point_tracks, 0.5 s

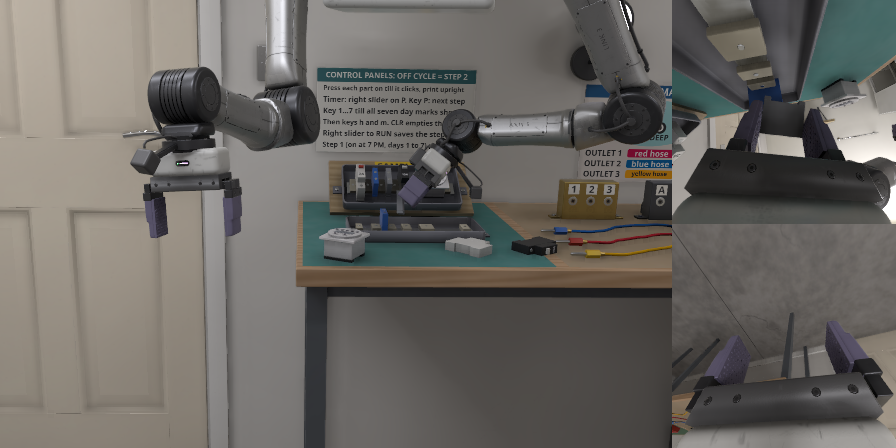R -189 3 977, 5 99 14, -98 3 18, 94. L 151 -55 1493, -63 77 6, -15 -5 -99, 50. Base. Camera 377, 2 -97 -24
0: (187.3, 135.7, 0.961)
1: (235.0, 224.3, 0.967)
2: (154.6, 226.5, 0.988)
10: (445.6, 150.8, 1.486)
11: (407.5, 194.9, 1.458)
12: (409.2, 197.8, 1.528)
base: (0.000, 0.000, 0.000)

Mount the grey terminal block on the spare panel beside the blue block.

0: (187.3, 135.7, 0.961)
1: (234.9, 224.3, 0.967)
2: (154.5, 226.5, 0.988)
10: (445.5, 162.5, 1.504)
11: (408.9, 208.8, 1.492)
12: (405.0, 203.0, 1.550)
